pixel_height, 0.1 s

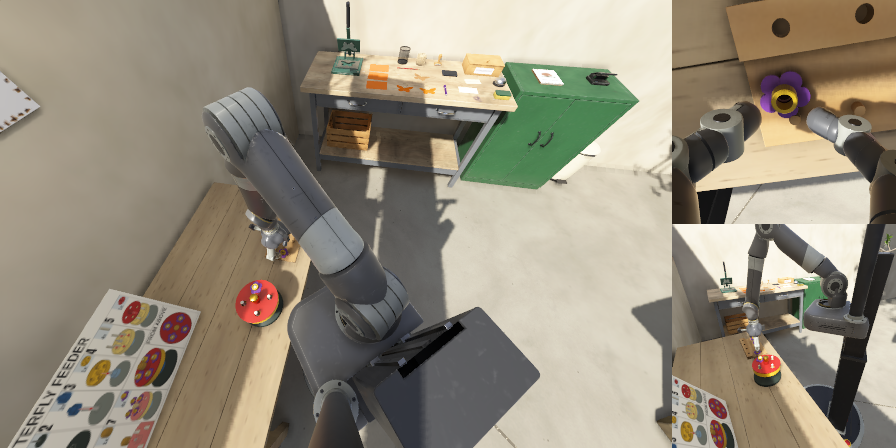R -237 878 430, 1 100 2, 37 -2 93, 33, tips 0 -29 176, 30 124 157, 0 28 178, -30 124 157. Base. Camera 943, 0 84 53, 100 0 0

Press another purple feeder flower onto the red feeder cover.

R281249042500500500478t500512500i500500501m500489500r500500500 B500500500
